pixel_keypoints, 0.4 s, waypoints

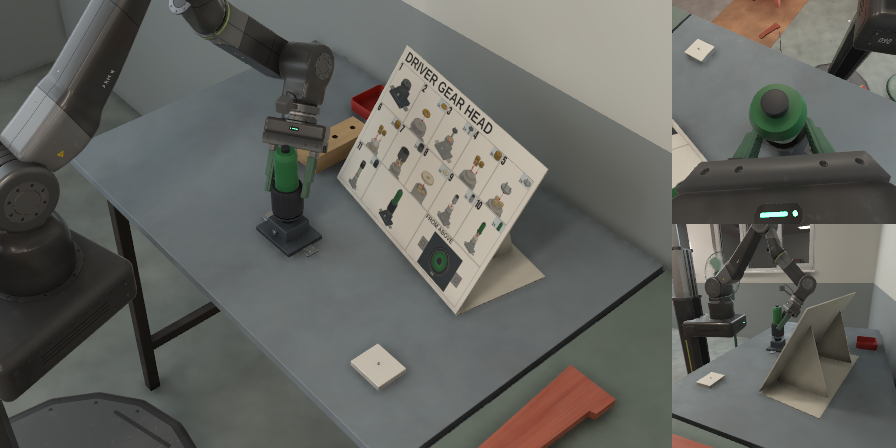R -87 -65 1752, -17 98 9, -96 -19 20, 57. Base. Camera 2022, 0 -74 -67

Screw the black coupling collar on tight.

R482360489462461492440432506 B500500500
